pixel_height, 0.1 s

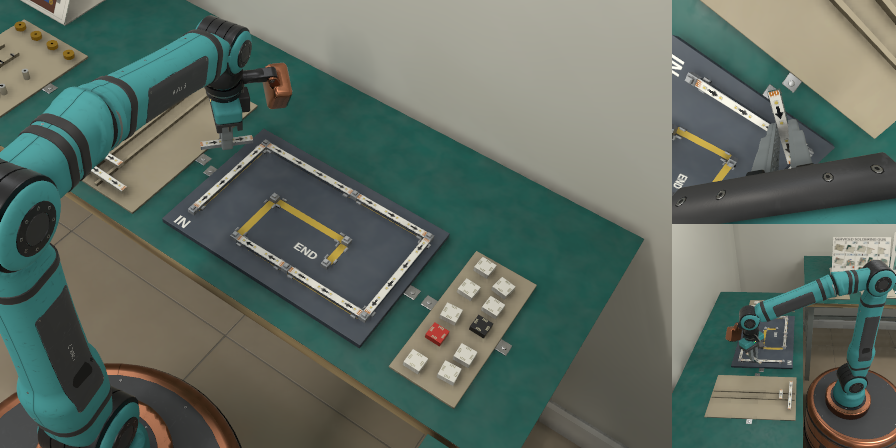R -135 1112 1091, -1 100 0, -25 0 97, 13. Camera 1179, 5 78 63, 100 -7 0

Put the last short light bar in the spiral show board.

R234157065499476499487
